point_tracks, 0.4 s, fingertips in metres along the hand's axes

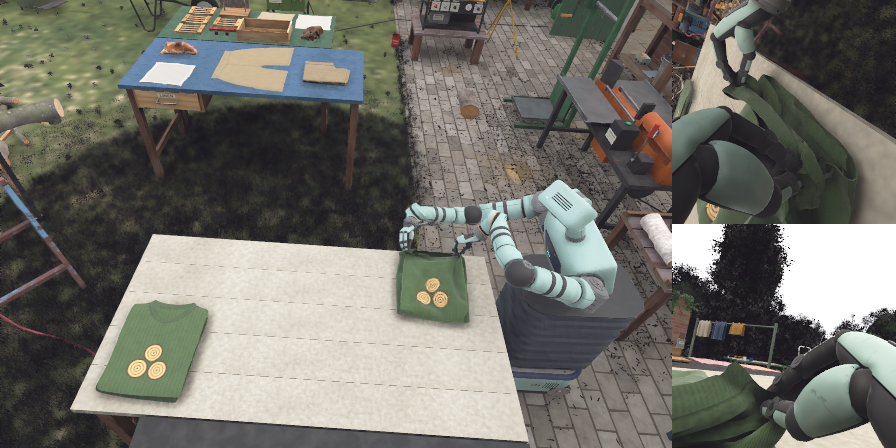R 289 103 1720, -4 97 -23, -65 -20 -74, 0, tips 15 36 103, 18 49 106, 5 45 105. L 504 124 1703, -5 86 51, 99 12 -9, 0, tips 14 -40 101, 19 -47 105, 6 -45 104. Base. Camera 1372, 4 -68 -73
0: (405.8, 219.7, 1.747)
1: (406.9, 248.6, 1.727)
2: (404.4, 247.8, 1.712)
3 thumb: (0.015, 0.036, 0.103)
4 index: (0.018, 0.049, 0.106)
5 middle: (0.005, 0.045, 0.105)
10: (465.5, 228.3, 1.642)
11: (461.7, 253.8, 1.702)
12: (456.7, 253.2, 1.704)
13 thumb: (0.014, -0.040, 0.101)
14 index: (0.019, -0.047, 0.105)
15 middle: (0.006, -0.045, 0.104)
base: (0.000, 0.000, 0.000)

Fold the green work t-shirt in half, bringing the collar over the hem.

0: (404.9, 221.2, 1.765)
1: (406.1, 249.6, 1.738)
2: (403.5, 248.6, 1.724)
3 thumb: (0.019, 0.071, 0.080)
4 index: (0.015, 0.021, 0.090)
5 middle: (0.004, 0.033, 0.098)
10: (464.3, 230.1, 1.659)
11: (460.7, 255.7, 1.717)
12: (455.7, 255.1, 1.719)
13 thumb: (0.018, -0.067, 0.082)
14 index: (0.016, -0.022, 0.091)
15 middle: (0.005, -0.034, 0.098)
